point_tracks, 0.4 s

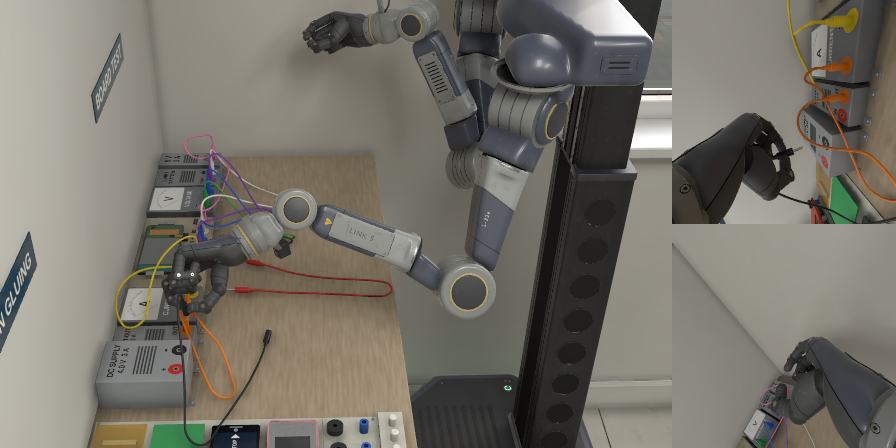R -63 -356 1755, -88 47 4, -24 -53 81, 10, tips 18 29 107, 18 65 108, 7 43 74, -10 40 66, -21 39 59. L -238 136 1364, -33 89 -31, 93 26 -25, 0, tips 18 -36 106, 19 -56 107, 6 -45 63, -10 -43 56, -22 -42 50. Base. Camera 999, 1 -84 -55
0: (356.9, 14.2, 1.750)
1: (305.1, 46.1, 1.743)
2: (301.8, 40.4, 1.767)
3: (0.018, 0.029, 0.107)
4: (0.018, 0.065, 0.108)
5: (0.007, 0.043, 0.074)
6: (-0.010, 0.040, 0.066)
7: (-0.021, 0.039, 0.059)
10: (209.9, 241.7, 1.402)
11: (186.2, 313.3, 1.362)
12: (174.7, 309.6, 1.367)
13: (0.018, -0.036, 0.106)
14: (0.019, -0.056, 0.107)
15: (0.006, -0.045, 0.063)
16: (-0.010, -0.043, 0.056)
17: (-0.022, -0.042, 0.050)
base: (0.000, 0.000, 0.000)

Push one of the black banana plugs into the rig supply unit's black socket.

0: (356.9, 14.3, 1.749)
1: (305.0, 46.1, 1.742)
2: (301.8, 40.5, 1.767)
10: (215.9, 263.2, 1.414)
11: (176.7, 326.6, 1.364)
12: (166.6, 321.2, 1.372)
13: (0.019, -0.043, 0.102)
14: (0.020, -0.049, 0.103)
15: (0.007, -0.045, 0.063)
16: (-0.010, -0.043, 0.055)
17: (-0.021, -0.042, 0.050)
